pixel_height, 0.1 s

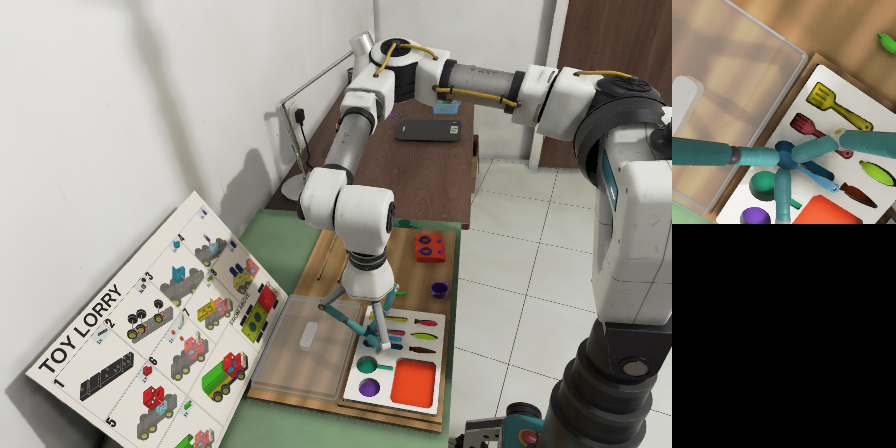R -3 671 556, -4 100 1, 98 5 -20, 14, tips 0 -12 166, 13 7 167, -12 6 168. Camera 699, -5 58 81, 100 9 0

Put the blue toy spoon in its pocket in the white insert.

R367343024500501500486t500502499i498498499m503499499
